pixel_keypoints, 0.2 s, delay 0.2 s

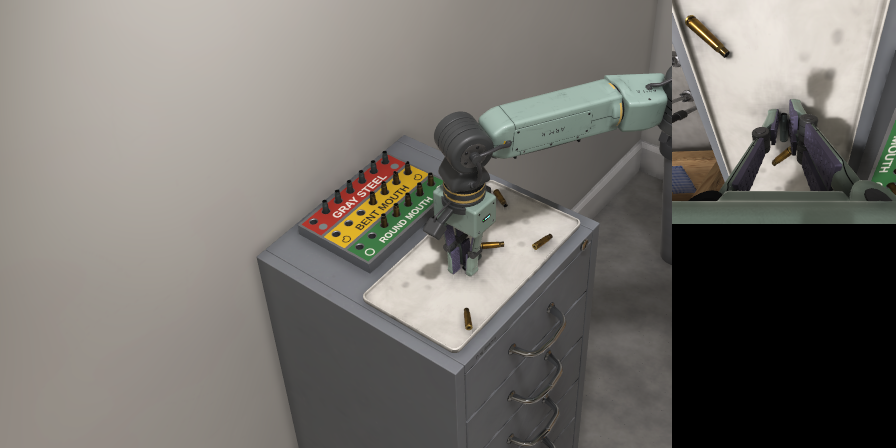R 208 61 1661, 10 73 68, -71 -43 56, 13. Base. Camera 1998, -10 -73 -68

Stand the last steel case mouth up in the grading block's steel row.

R626470498633557499620546497 B500500500
